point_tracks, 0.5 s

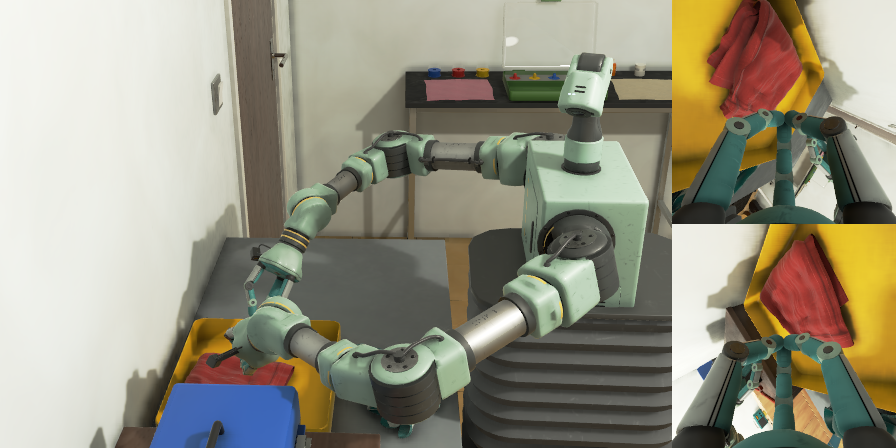R -158 181 1767, -43 88 -21, 84 48 27, 1, tips 0 -9 146, 7 4 145, -7 4 145. L -171 241 1647, -30 31 90, -81 -58 -7, 1, tips 0 9 145, 7 -4 145, -7 -4 145. Base. Camera 1891, -2 -89 -45
0: (283.4, 259.6, 1.792)
1: (252.6, 309.8, 1.764)
2: (261.5, 314.4, 1.770)
3: (0.000, -0.009, 0.146)
4: (0.007, 0.004, 0.145)
5: (-0.007, 0.004, 0.145)
10: (258.7, 338.3, 1.539)
11: (240.0, 347.5, 1.646)
12: (249.0, 353.8, 1.648)
13: (0.000, 0.009, 0.145)
14: (0.007, -0.004, 0.145)
15: (-0.007, -0.004, 0.145)
base: (0.000, 0.000, 0.000)

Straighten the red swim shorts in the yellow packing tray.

0: (263.6, 275.5, 1.786)
1: (226.8, 322.3, 1.756)
2: (236.7, 328.7, 1.763)
3: (0.000, -0.010, 0.147)
4: (0.009, 0.005, 0.146)
5: (-0.009, 0.005, 0.146)
10: (238.4, 347.1, 1.561)
11: (216.2, 351.5, 1.667)
12: (225.8, 359.8, 1.669)
13: (0.000, 0.010, 0.147)
14: (0.009, -0.006, 0.146)
15: (-0.009, -0.006, 0.146)
